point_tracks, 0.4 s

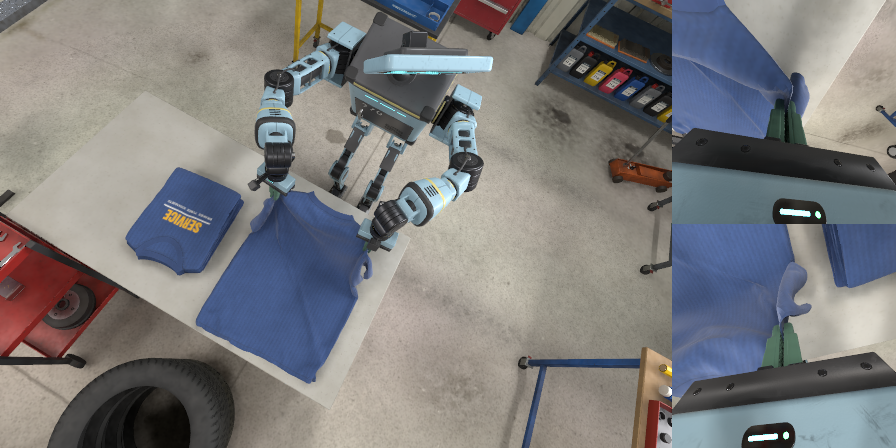R -202 -95 1100, -20 46 87, -83 -55 10, 3. L 102 78 1074, -22 46 86, 91 42 0, 3. Base. Camera 2043, 15 -38 -91
0: (275.5, 172.8, 0.996)
1: (276.6, 196.1, 1.099)
2: (271.0, 192.3, 1.101)
10: (378.9, 230.6, 0.971)
11: (369.8, 248.6, 1.074)
12: (363.4, 245.7, 1.074)
base: (0.000, 0.000, 0.000)

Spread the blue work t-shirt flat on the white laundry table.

0: (282.5, 164.2, 1.026)
1: (278.4, 194.0, 1.107)
2: (272.6, 190.0, 1.111)
10: (384.7, 220.7, 1.001)
11: (371.1, 245.9, 1.084)
12: (365.4, 243.4, 1.082)
